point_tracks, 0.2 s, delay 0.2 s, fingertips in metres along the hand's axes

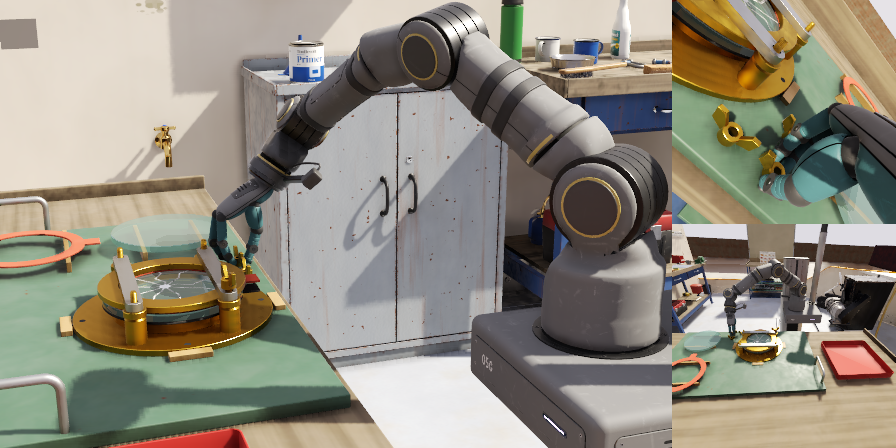R -142 48 1403, 1 96 29, -96 10 -28, 11, tips 13 27 105, 18 49 105, 3 50 106. Base. Camera 476, -1 -96 -29
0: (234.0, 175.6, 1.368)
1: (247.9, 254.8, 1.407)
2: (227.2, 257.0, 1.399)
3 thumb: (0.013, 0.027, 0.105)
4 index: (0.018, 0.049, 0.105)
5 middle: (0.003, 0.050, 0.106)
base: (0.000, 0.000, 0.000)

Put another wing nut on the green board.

0: (234.2, 176.8, 1.369)
1: (249.9, 255.7, 1.408)
2: (225.3, 258.3, 1.398)
3 thumb: (0.013, 0.023, 0.105)
4 index: (0.018, 0.052, 0.105)
5 middle: (0.003, 0.054, 0.106)
